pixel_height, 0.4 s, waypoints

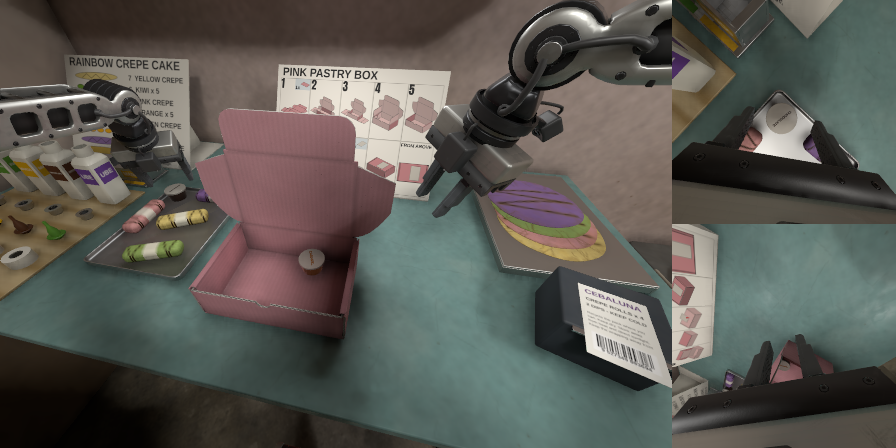R 148 228 316, -22 95 22, 44 29 -85, 32. L -406 325 539, -12 93 36, 95 0 33, 79. Base. Camera 389, 0 66 75, 100 0 0

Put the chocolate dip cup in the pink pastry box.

R432198161 L174188030500500500496
